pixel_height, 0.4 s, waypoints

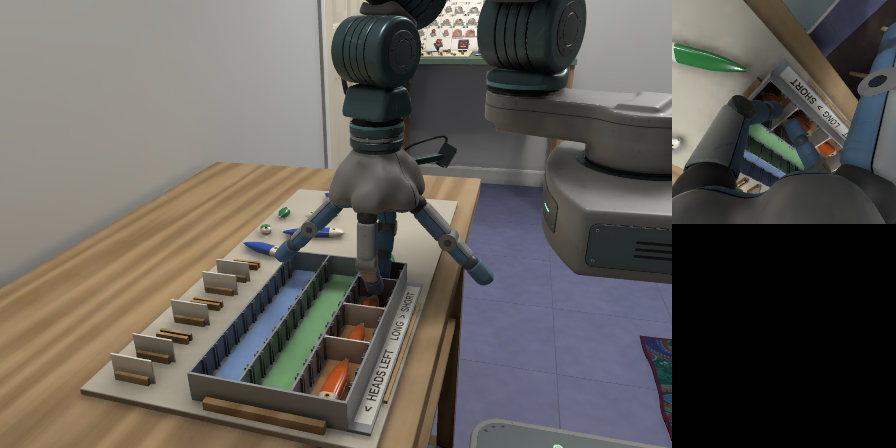R 40 325 599, 0 100 0, -30 0 -95, 12, tips 0 -16 158, 123 0 139, 0 16 158, -123 0 139. Base. Camera 370, -1 39 92, 100 4 0

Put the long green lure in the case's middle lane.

R379245074500518498512t500493500i500500500m500508500r500500500 B500500500
